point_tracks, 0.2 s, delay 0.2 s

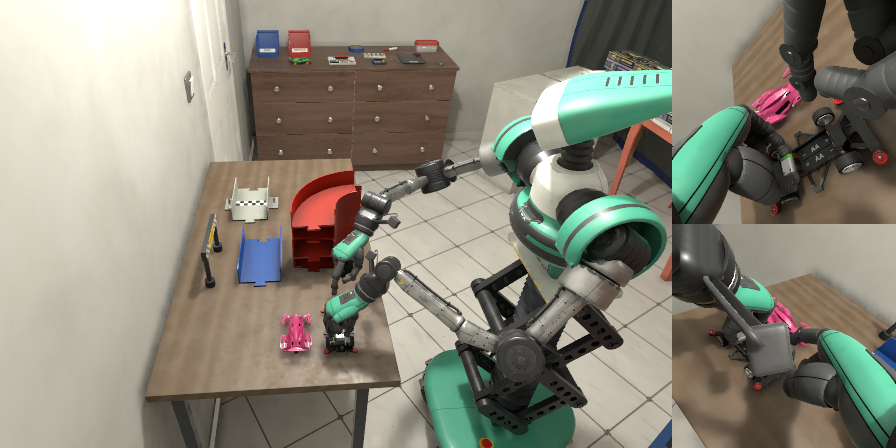R 43 157 1216, 9 95 29, -86 22 -45, 0, tips 33 78 95, 29 109 121, 5 41 64, -10 37 59, -22 37 55. L 8 270 1146, -3 88 47, 99 -3 12, 12, tips 14 -28 124, 15 -65 126, 7 -46 62, -10 -44 55, -22 -42 50. Base. Camera 1763, 2 -80 -59
0: (347.2, 239.6, 1.180)
1: (354.3, 281.2, 1.220)
2: (347.9, 283.4, 1.211)
3: (0.033, 0.078, 0.095)
4: (0.029, 0.109, 0.121)
5: (0.005, 0.041, 0.064)
6: (-0.010, 0.037, 0.059)
7: (-0.022, 0.037, 0.055)
10: (339.8, 292.2, 1.090)
11: (344.5, 330.8, 1.148)
12: (331.5, 331.5, 1.144)
13: (0.014, -0.028, 0.124)
14: (0.015, -0.065, 0.126)
15: (0.007, -0.046, 0.062)
16: (-0.010, -0.044, 0.055)
17: (-0.022, -0.042, 0.050)
base: (0.000, 0.000, 0.000)

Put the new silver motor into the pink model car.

0: (347.2, 239.7, 1.180)
1: (354.3, 281.3, 1.220)
2: (347.8, 283.4, 1.211)
3: (0.032, 0.078, 0.095)
10: (339.8, 292.3, 1.090)
11: (345.7, 330.8, 1.149)
12: (330.3, 331.7, 1.144)
13: (0.015, -0.023, 0.124)
14: (0.015, -0.070, 0.125)
15: (0.007, -0.044, 0.068)
16: (-0.010, -0.041, 0.059)
17: (-0.022, -0.040, 0.054)
